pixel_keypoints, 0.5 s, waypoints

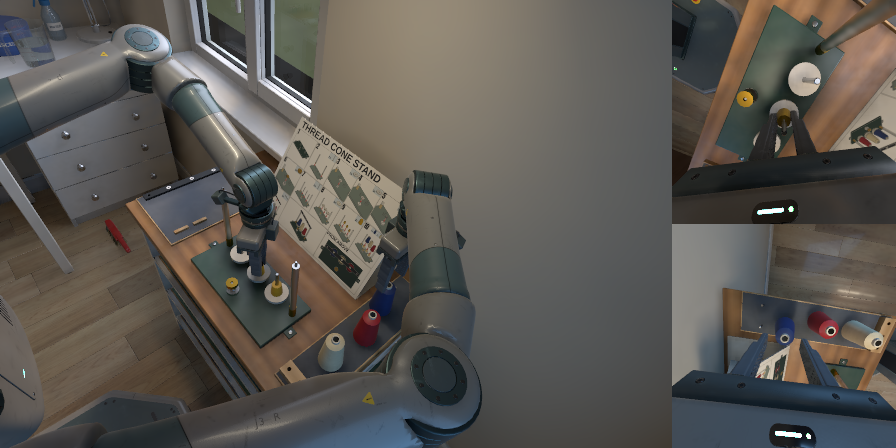R 125 121 818, -13 68 72, -72 44 -54, 60. L -189 102 893, -13 68 72, 16 -70 69, 25. Base. Camera 798, 13 -68 -72

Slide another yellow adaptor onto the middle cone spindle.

R568528500 L421512500426546506419575494 B500500500
